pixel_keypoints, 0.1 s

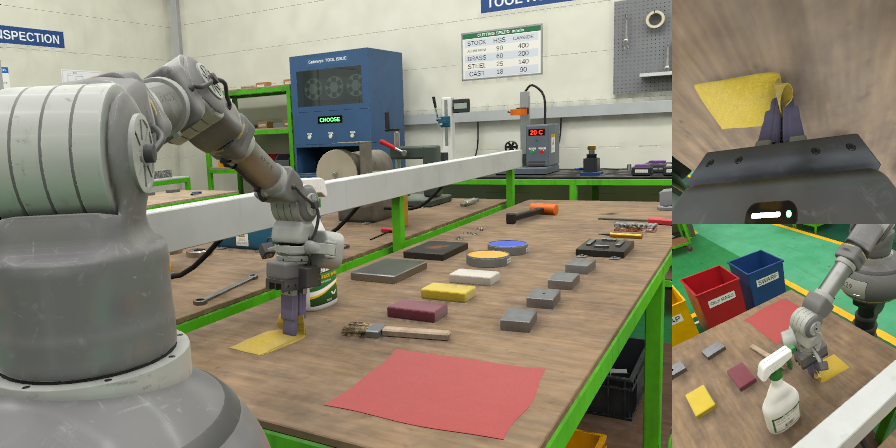R -77 187 1178, -2 100 7, 64 -4 77, 7. Camera 1213, -5 -99 -14

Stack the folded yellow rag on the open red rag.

R455539493452640497461636493
